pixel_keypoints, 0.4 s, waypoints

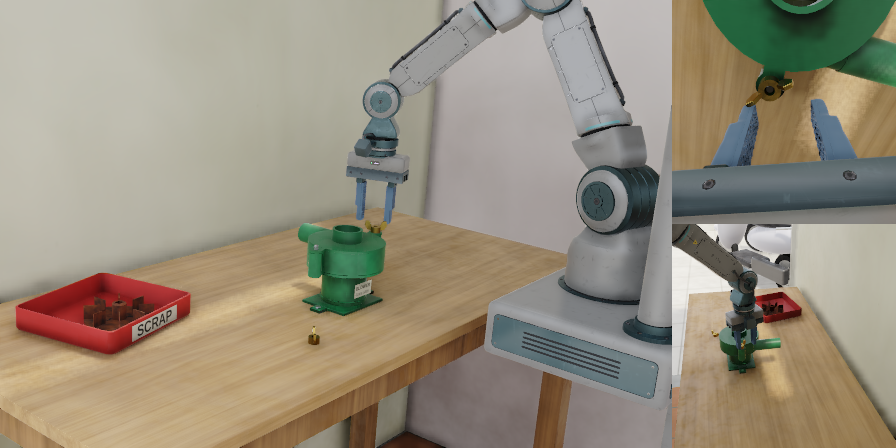R 73 -17 1711, -7 96 26, -94 -15 30, 44. Base. Camera 574, 6 -96 -26

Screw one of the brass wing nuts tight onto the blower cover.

R540397490552492491519486490 B500500500
